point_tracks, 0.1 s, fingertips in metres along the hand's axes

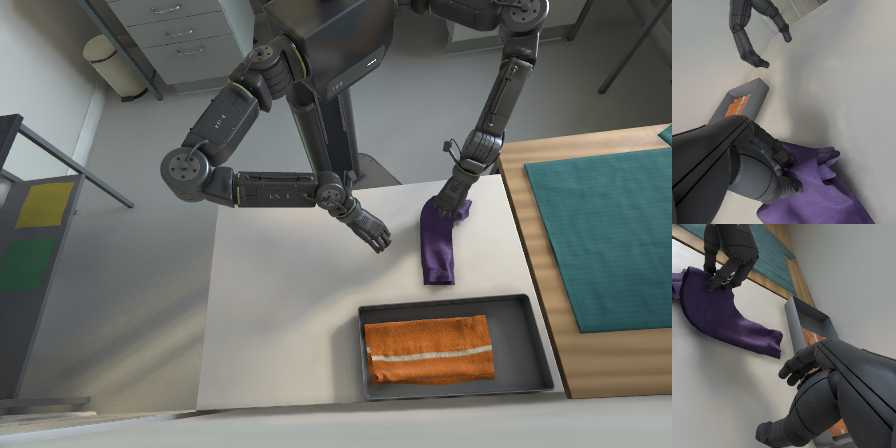R 96 30 902, 14 42 90, 85 42 -33, 50, tips 12 8 105, 18 70 105, 4 71 105, -11 71 103, -23 73 92. L 288 -42 952, 13 42 90, 64 -72 25, 2, tips 12 -27 106, 21 -42 105, 3 -43 107, -11 -39 103, -23 -40 92. Base. Camera 959, -13 -42 -90
0: (369.9, 213.9, 0.794)
1: (360.4, 228.7, 0.914)
2: (384.3, 240.4, 0.891)
3 thumb: (0.012, 0.008, 0.105)
4 index: (0.018, 0.070, 0.105)
5 middle: (0.004, 0.071, 0.105)
6 ring: (-0.011, 0.071, 0.103)
7 little: (-0.023, 0.073, 0.092)
10: (448.0, 184.7, 0.844)
11: (443.3, 204.7, 0.955)
12: (438.6, 210.6, 0.949)
13 thumb: (0.012, -0.027, 0.106)
14 index: (0.021, -0.042, 0.105)
15 middle: (0.003, -0.043, 0.107)
16 ring: (-0.011, -0.039, 0.103)
17 little: (-0.023, -0.040, 0.092)
base: (0.000, 0.000, 0.000)

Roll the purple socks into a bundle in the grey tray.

0: (369.9, 213.9, 0.794)
1: (360.3, 228.6, 0.914)
2: (384.3, 240.4, 0.891)
3 thumb: (0.013, 0.007, 0.105)
4 index: (0.018, 0.071, 0.105)
6 ring: (-0.011, 0.071, 0.102)
7 little: (-0.023, 0.073, 0.091)
10: (450.0, 183.1, 0.838)
11: (444.4, 204.0, 0.948)
12: (440.4, 209.4, 0.943)
13 thumb: (0.015, -0.052, 0.097)
14 index: (0.017, -0.031, 0.100)
15 middle: (0.004, -0.035, 0.103)
16 ring: (-0.011, -0.039, 0.102)
17 little: (-0.023, -0.041, 0.092)
